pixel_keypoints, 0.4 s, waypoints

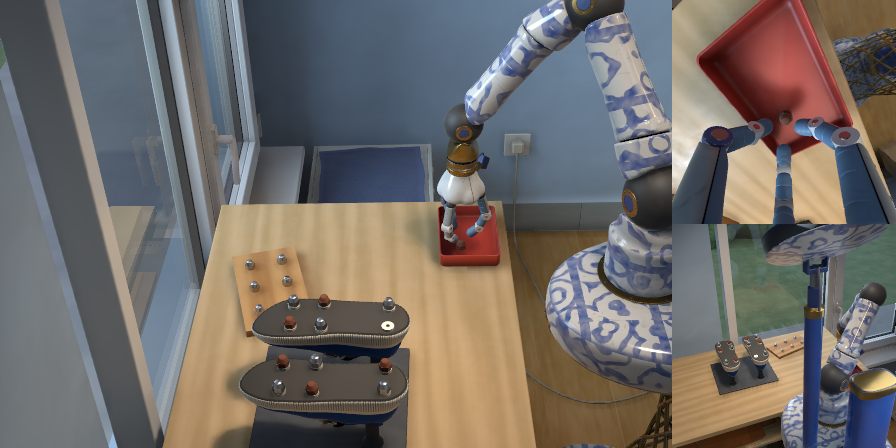R 249 12 1990, 5 80 60, 43 53 -73, 29, tips 0 -23 146, 19 11 146, -19 11 146. Base. Camera 1278, -6 -80 -60

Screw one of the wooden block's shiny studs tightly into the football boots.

R578436484569501484588521484t500501500i500499500m500500500 B500500500
